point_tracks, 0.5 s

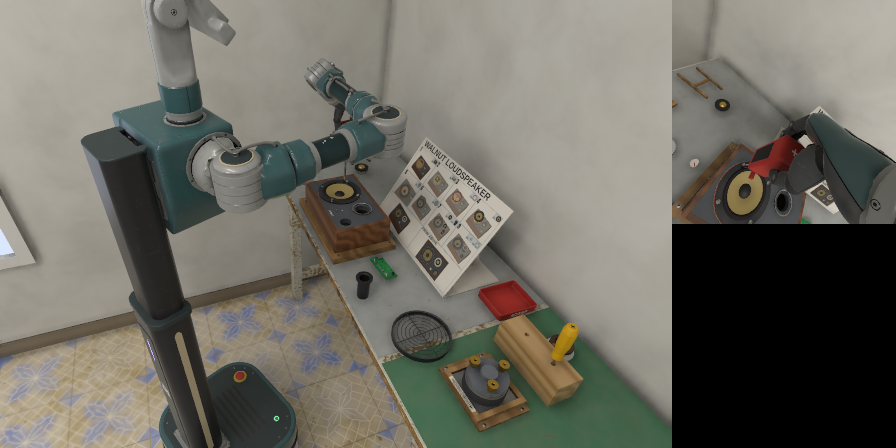R 39 -280 1344, -3 79 62, 88 -27 39, 36, tips 16 20 124, 24 71 125, 7 71 126, -10 42 56, -22 42 51. Base. Camera 898, 3 -79 -62
0: (349.6, 93.9, 1.270)
1: (339.6, 133.5, 1.333)
2: (355.5, 130.0, 1.354)
3: (0.016, 0.020, 0.124)
4: (0.024, 0.071, 0.125)
5: (0.007, 0.071, 0.126)
6: (-0.010, 0.042, 0.056)
7: (-0.022, 0.042, 0.051)
base: (0.000, 0.000, 0.000)

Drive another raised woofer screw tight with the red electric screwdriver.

0: (350.0, 85.8, 1.255)
1: (342.1, 125.8, 1.321)
2: (353.8, 123.4, 1.337)
3: (0.019, 0.051, 0.115)
4: (0.021, 0.055, 0.121)
5: (0.006, 0.056, 0.120)
6: (-0.010, 0.042, 0.057)
7: (-0.021, 0.041, 0.052)
